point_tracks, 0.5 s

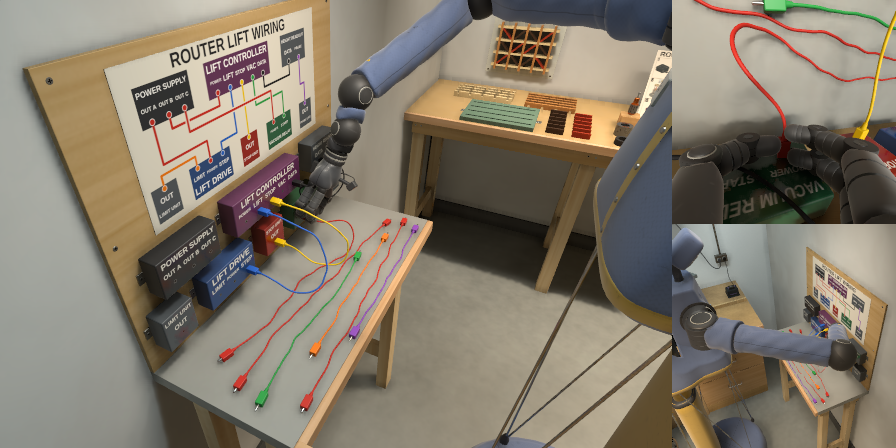R -73 -19 1190, -37 83 42, -42 26 -87, 5, tips 0 -15 160, 15 10 163, -15 15 162. Base. Camera 768, 0 -81 -58
0: (324.4, 178.9, 1.139)
1: (311.0, 215.1, 1.201)
2: (306.8, 217.3, 1.179)
3: (0.000, -0.015, 0.160)
4: (0.015, 0.010, 0.163)
5: (-0.015, 0.015, 0.162)
base: (0.000, 0.000, 0.000)

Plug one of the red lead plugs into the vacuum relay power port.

0: (320.7, 178.2, 1.143)
1: (307.1, 214.6, 1.202)
2: (303.6, 216.3, 1.185)
3: (0.000, 0.012, 0.139)
4: (0.015, -0.016, 0.144)
5: (-0.015, -0.011, 0.145)
base: (0.000, 0.000, -0.001)
